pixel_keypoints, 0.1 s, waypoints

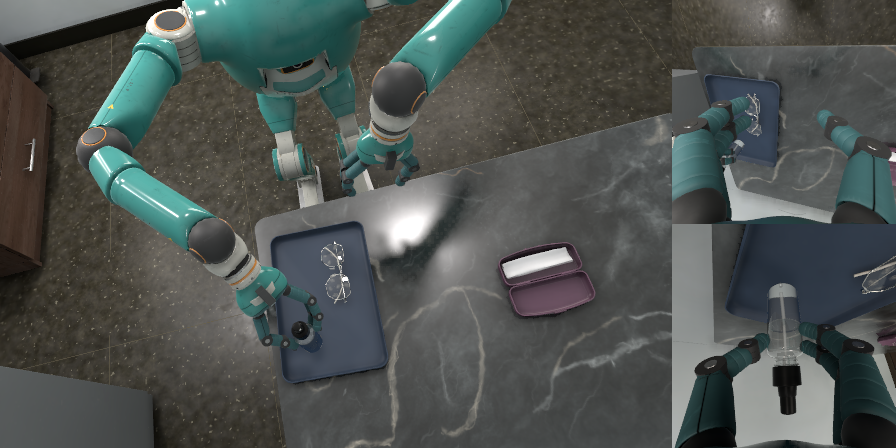R -61 194 829, 58 71 39, 71 -68 19, 32, tips 0 -25 145, 12 24 146, -12 25 147. L 72 -75 836, -6 45 89, 99 -11 12, 75, tips 0 46 146, 12 -45 147, -12 -45 146. Camera 893, -15 -41 -90

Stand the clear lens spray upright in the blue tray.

R422594499458672502473649499t500513496i500491498m500487496 L550375499566430500512439500t500500500i500500500m500500500
